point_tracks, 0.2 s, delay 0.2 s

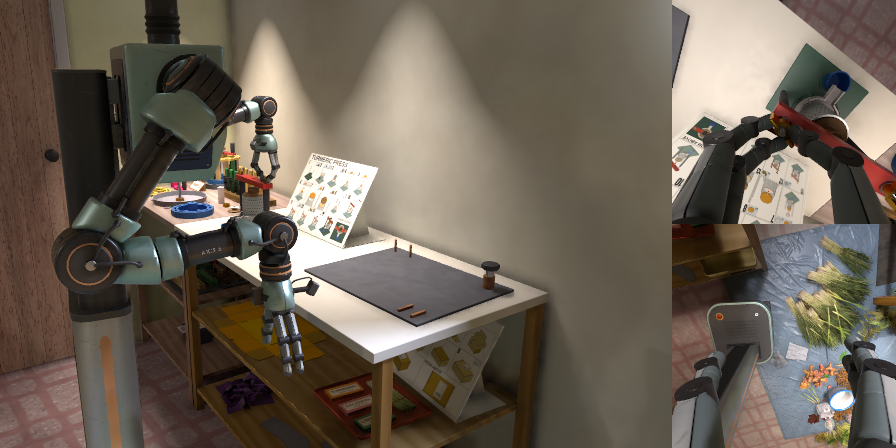R -108 243 1097, 2 98 21, 43 18 -88, 126, tips 0 -75 146, 12 74 147, -12 74 147. L -237 -157 1936, 0 96 27, -90 -12 41, 5, tips 0 12 145, 12 -17 147, -12 -2 143. Base. Camera 1426, 1 -96 -27
0: (275.5, 290.3, 1.072)
1: (265.8, 336.4, 1.162)
2: (292.2, 365.4, 1.033)
3: (0.000, -0.075, 0.146)
4: (0.012, 0.074, 0.147)
5: (-0.012, 0.074, 0.147)
10: (263.6, 140.8, 1.904)
11: (261.6, 176.1, 1.941)
12: (267.9, 176.7, 1.931)
13: (0.000, 0.012, 0.145)
14: (0.012, -0.017, 0.147)
15: (-0.012, -0.002, 0.143)
base: (0.000, 0.000, 0.000)

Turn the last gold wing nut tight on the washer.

0: (275.3, 290.6, 1.070)
1: (265.6, 336.6, 1.160)
2: (292.1, 365.8, 1.032)
10: (263.3, 140.8, 1.899)
11: (262.1, 176.3, 1.935)
12: (266.9, 176.8, 1.926)
13: (0.000, -0.011, 0.132)
14: (0.012, 0.010, 0.134)
15: (-0.012, 0.000, 0.143)
